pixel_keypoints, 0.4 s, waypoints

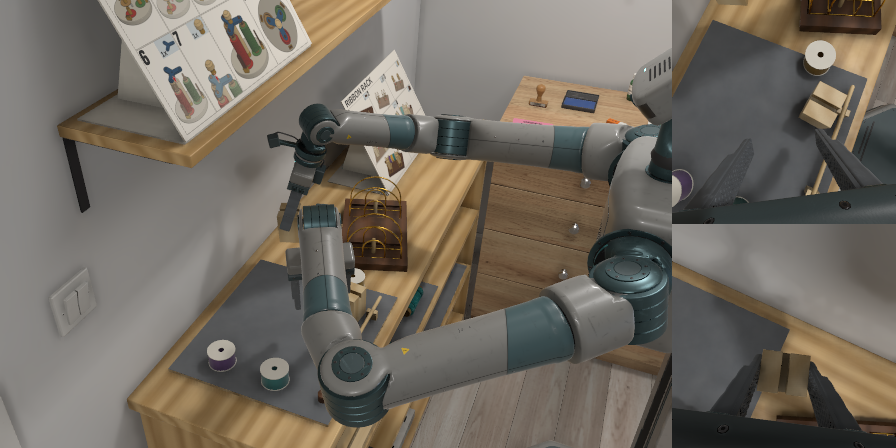R -111 -17 1634, -29 75 60, 13 -59 80, 58. L -32 158 1459, -1 61 79, 99 -10 8, 86. Base. Camera 1894, 0 -82 -57

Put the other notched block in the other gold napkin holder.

R486372516481451512472430505 L511545522522582530481610503 B500500500
